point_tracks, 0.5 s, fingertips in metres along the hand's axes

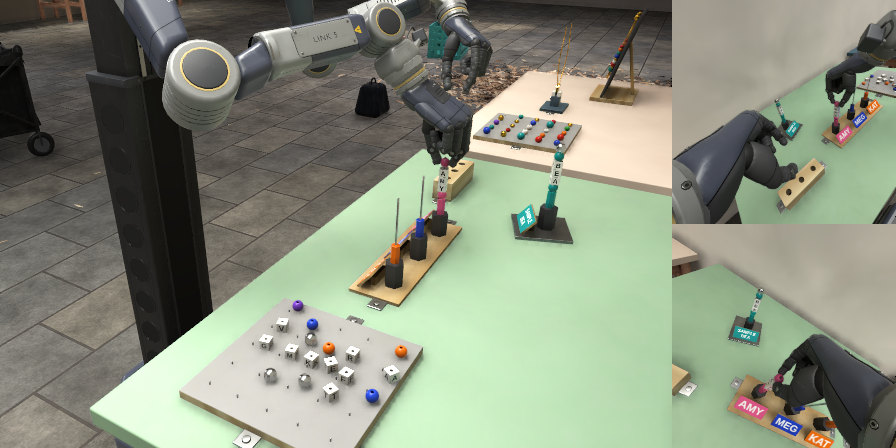R 185 -110 958, 7 82 57, 87 23 -44, 4, tips 15 32 125, 16 58 125, 6 44 73, -10 41 64, -22 39 58. L 241 -277 1132, -21 97 11, -63 -22 74, 18, tips 15 -23 124, 15 -71 126, 6 -43 74, -10 -40 66, -21 -39 59. Base. Camera 487, 0 -88 -47
0: (448.1, 89.2, 0.890)
1: (438.3, 156.2, 0.963)
2: (452.2, 158.8, 0.952)
3 thumb: (0.015, 0.032, 0.125)
4 index: (0.016, 0.058, 0.125)
5 middle: (0.006, 0.044, 0.073)
6 ring: (-0.010, 0.041, 0.064)
7 little: (-0.022, 0.039, 0.058)
10: (470.9, 22.1, 1.119)
11: (449.1, 82.9, 1.146)
12: (464.5, 83.7, 1.117)
13 thumb: (0.015, -0.023, 0.124)
14 index: (0.015, -0.071, 0.126)
15 middle: (0.006, -0.043, 0.074)
16 ring: (-0.010, -0.040, 0.066)
17 little: (-0.021, -0.039, 0.059)
base: (0.000, 0.000, 0.000)

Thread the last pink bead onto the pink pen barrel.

0: (448.1, 91.4, 0.891)
1: (439.3, 158.2, 0.963)
2: (451.3, 160.5, 0.954)
3 thumb: (0.015, 0.034, 0.123)
4 index: (0.016, 0.057, 0.125)
5 middle: (0.006, 0.044, 0.072)
7 little: (-0.021, 0.039, 0.058)
10: (470.9, 22.1, 1.119)
11: (449.2, 82.9, 1.146)
12: (464.5, 83.7, 1.118)
14 index: (0.015, -0.070, 0.125)
17 little: (-0.021, -0.039, 0.060)
